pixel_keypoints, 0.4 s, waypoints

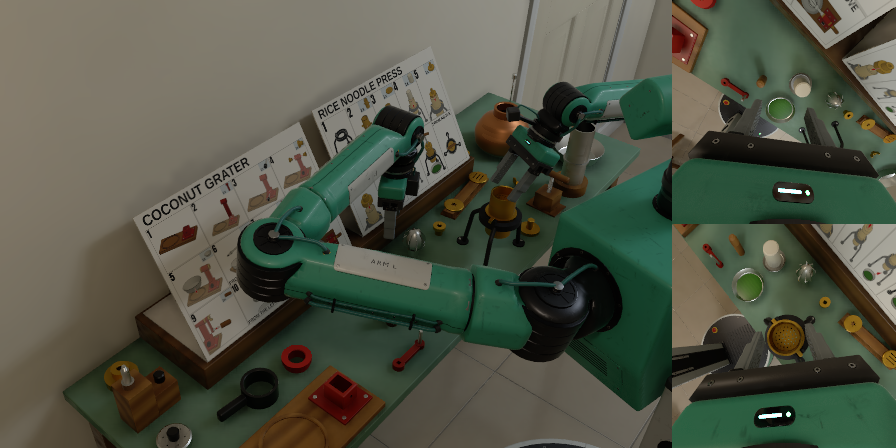R 359 -79 1551, -49 77 40, -33 -59 73, 61. L 109 -6 1423, 0 77 64, 20 -63 75, 64. Base. Camera 1111, 0 -78 -63

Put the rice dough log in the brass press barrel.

R701372499678459497658424500 L558421504558476504552516504 B500500500
